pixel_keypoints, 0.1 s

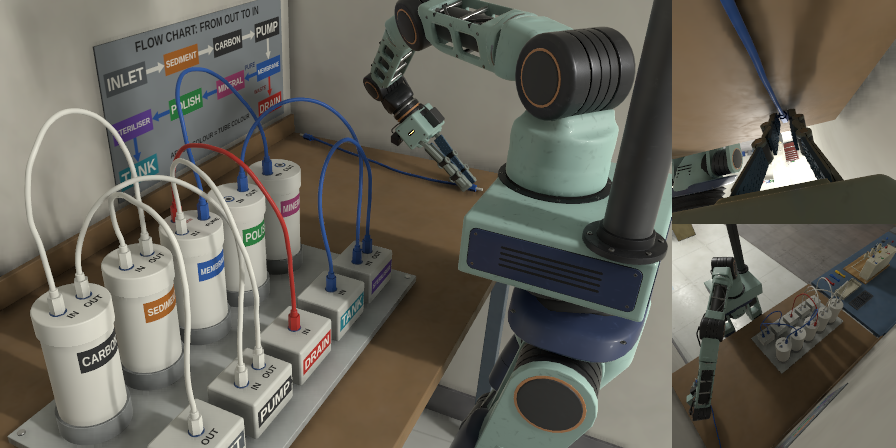R 283 -99 1476, 64 77 0, 49 -41 77, 17. Base. Camera 626, 1 -88 -48

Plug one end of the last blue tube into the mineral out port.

R592371500624437505627432496 B500500500
